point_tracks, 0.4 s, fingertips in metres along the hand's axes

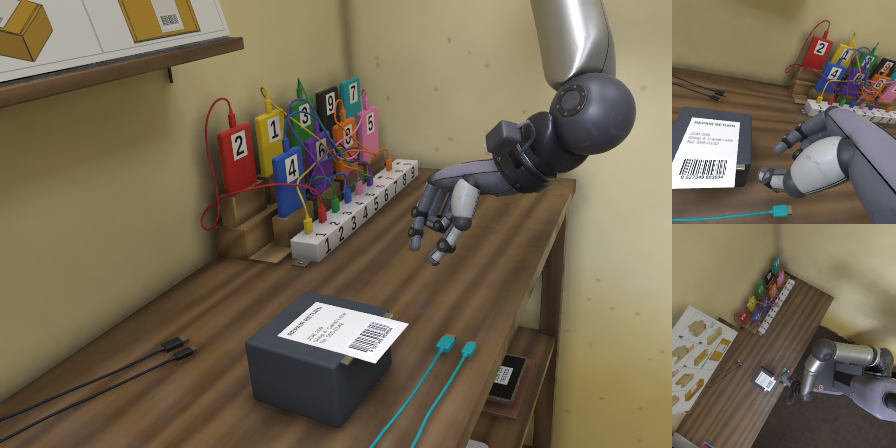R 93 24 636, -41 90 16, -48 -36 80, 11, tips 13 23 105, 13 55 105, 5 37 62, -9 33 55. Base. Camera 419, -8 -92 -38
0: (478.3, 138.9, 0.617)
1: (434.8, 251.9, 0.624)
2: (417.0, 240.2, 0.648)
3 thumb: (0.013, 0.023, 0.105)
4 index: (0.013, 0.055, 0.105)
5 middle: (0.005, 0.037, 0.062)
6 ring: (-0.009, 0.033, 0.055)
base: (0.000, 0.000, 0.000)

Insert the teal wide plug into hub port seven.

0: (452.0, 149.0, 0.622)
1: (442.0, 265.7, 0.643)
2: (420.6, 255.7, 0.666)
3 thumb: (0.013, 0.022, 0.105)
